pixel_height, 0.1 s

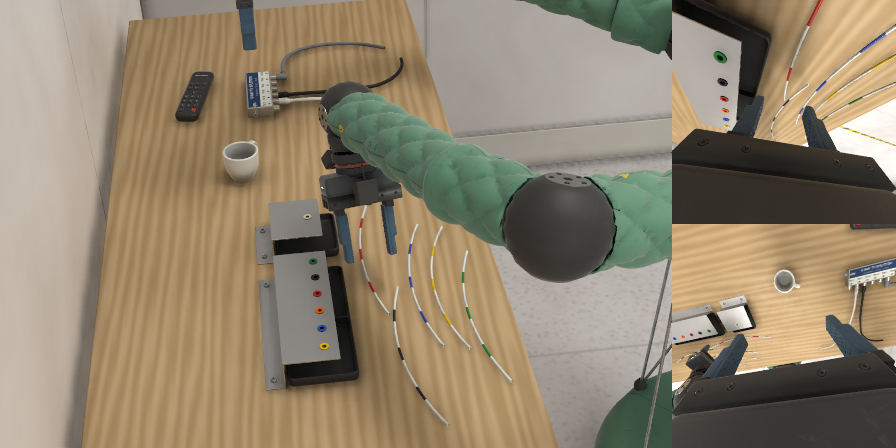R -179 803 1623, 0 100 0, -10 0 100, 110. L 1 1025 1312, 11 90 -41, 96 0 27, 55. Camera 1101, -3 60 80, 100 5 0

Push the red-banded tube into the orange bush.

R247024298500500500500 L370257062500500500462
